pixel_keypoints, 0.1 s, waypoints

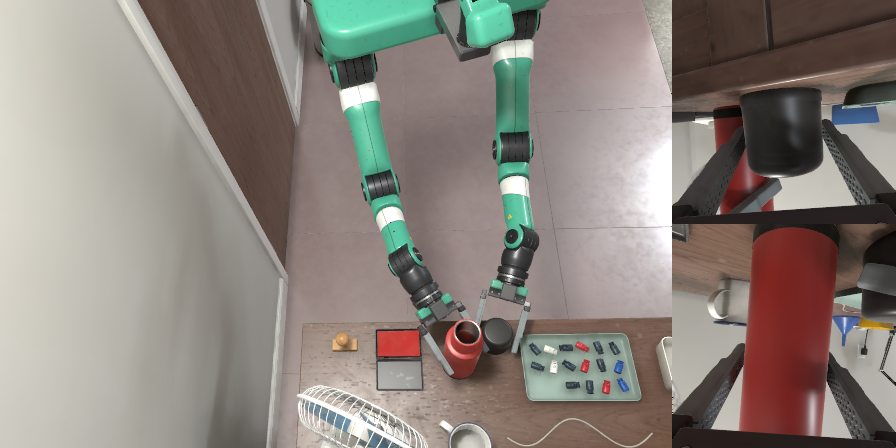R 280 288 1153, 51 84 -19, 86 -50 13, 80. L 365 270 1235, -28 96 -7, 93 25 -27, 80. Base. Camera 1293, -13 -47 -88

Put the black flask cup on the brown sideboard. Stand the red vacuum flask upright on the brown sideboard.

R588603512598691512636656512 L674574508682658509639638508 B500500500
